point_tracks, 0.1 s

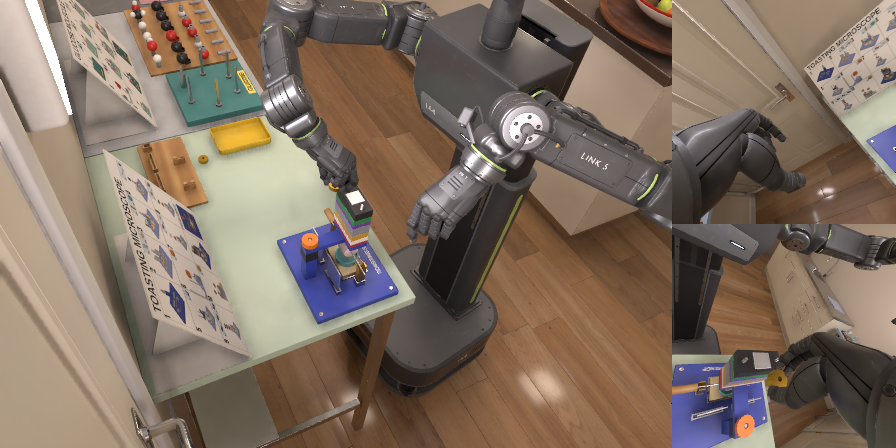R 0 -78 1065, -7 64 76, 95 27 -14, 19, tips 13 22 104, 20 53 105, 6 53 105, -8 35 47, -18 35 42. L 141 7 828, -6 64 76, 84 -38 39, 33, tips 13 -8 105, 12 -70 105, 5 -37 62, -9 -34 56, -18 -33 50. Base. Camera 1046, 6 -64 -76
0: (340.1, 134.9, 0.973)
1: (325.7, 179.8, 1.068)
2: (344.7, 185.0, 1.062)
3: (0.013, 0.022, 0.104)
4: (0.020, 0.053, 0.105)
5: (0.006, 0.053, 0.105)
6: (-0.008, 0.035, 0.047)
7: (-0.018, 0.035, 0.042)
10: (446.5, 170.4, 0.736)
11: (442.5, 220.8, 0.838)
12: (415.3, 234.5, 0.817)
13: (0.013, -0.008, 0.105)
14: (0.012, -0.070, 0.105)
15: (0.005, -0.037, 0.062)
16: (-0.009, -0.034, 0.056)
17: (-0.018, -0.033, 0.050)
base: (0.000, 0.000, 0.000)

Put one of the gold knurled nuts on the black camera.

0: (367.5, 129.7, 0.943)
1: (354.2, 178.0, 1.036)
2: (366.7, 179.7, 1.035)
3: (0.014, 0.037, 0.100)
4: (0.019, 0.046, 0.103)
5: (0.005, 0.044, 0.101)
6: (-0.008, 0.035, 0.048)
10: (446.7, 170.2, 0.736)
11: (442.6, 220.8, 0.838)
12: (415.5, 234.3, 0.817)
13: (0.013, -0.008, 0.104)
17: (-0.017, -0.032, 0.049)
base: (0.000, 0.000, 0.001)
